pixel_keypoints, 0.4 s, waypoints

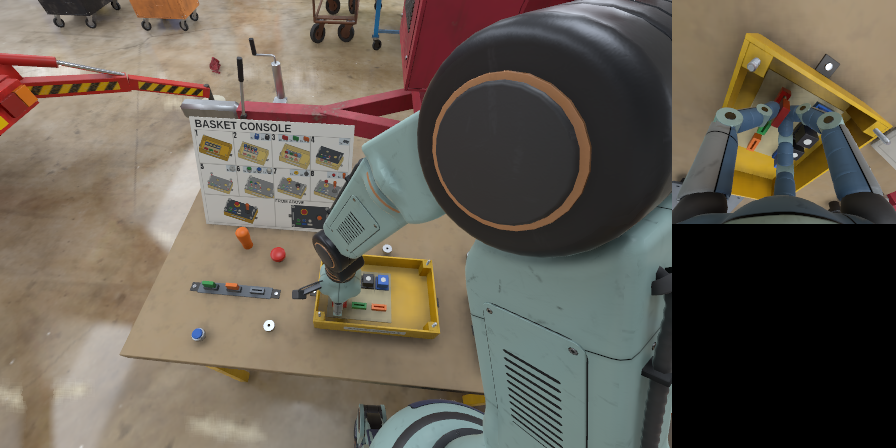R 8 172 671, -1 57 82, 9 -82 56, 3, tips 0 -13 146, 5 5 145, -5 5 144. Base. Camera 701, 0 -57 -82

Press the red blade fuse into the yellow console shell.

R502577508502622498503596515t500525484i474483475m525483477 B500500500
